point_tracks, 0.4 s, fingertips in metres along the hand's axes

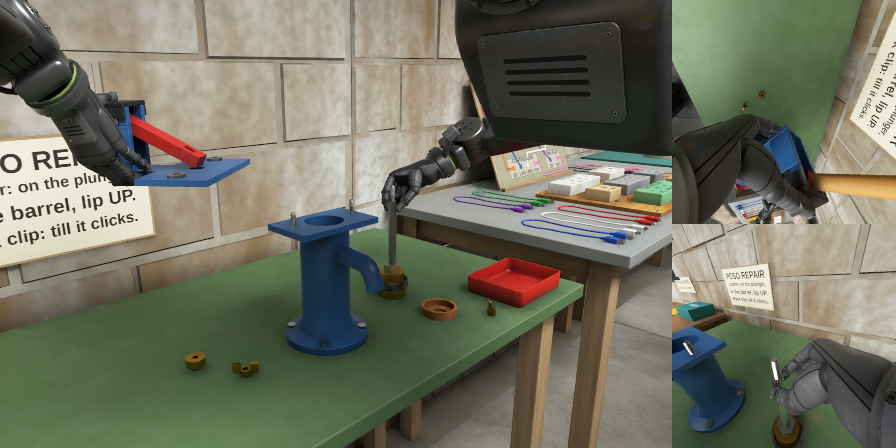R 110 -32 975, -38 85 -37, -83 -13 54, 3, tips 14 29 103, 13 51 104, 5 38 53, -9 36 47, -18 35 43. L -278 -112 660, 15 -20 97, -11 -98 -19, 81, tips 13 10 103, 19 -95 102, 4 -94 105, -9 -96 100, -24 -82 89. Base. Camera 414, -2 -96 -27
0: (413.1, 155.5, 1.020)
1: (398.2, 206.7, 0.969)
2: (387.5, 205.3, 0.981)
3 thumb: (0.014, 0.029, 0.103)
4 index: (0.013, 0.051, 0.104)
5 middle: (0.005, 0.038, 0.053)
6 ring: (-0.009, 0.036, 0.047)
7 little: (-0.018, 0.035, 0.043)
10: (55.0, 140.2, 0.544)
11: (110.5, 95.7, 0.650)
12: (125.5, 174.7, 0.669)
13 thumb: (0.013, 0.010, 0.103)
14 index: (0.019, -0.095, 0.102)
15 middle: (0.004, -0.094, 0.105)
16 ring: (-0.009, -0.096, 0.100)
17 little: (-0.024, -0.082, 0.089)
base: (0.000, 0.000, 0.000)

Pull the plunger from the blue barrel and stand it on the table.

0: (413.6, 155.3, 1.018)
1: (399.7, 206.7, 0.966)
2: (387.2, 205.1, 0.981)
3 thumb: (0.014, 0.026, 0.103)
4 index: (0.014, 0.054, 0.105)
6 ring: (-0.009, 0.035, 0.047)
7 little: (-0.018, 0.034, 0.043)
10: (55.5, 137.8, 0.542)
11: (110.4, 94.5, 0.649)
12: (126.8, 170.7, 0.667)
13 thumb: (0.016, -0.033, 0.103)
14 index: (0.016, -0.048, 0.106)
15 middle: (0.004, -0.062, 0.105)
16 ring: (-0.010, -0.074, 0.105)
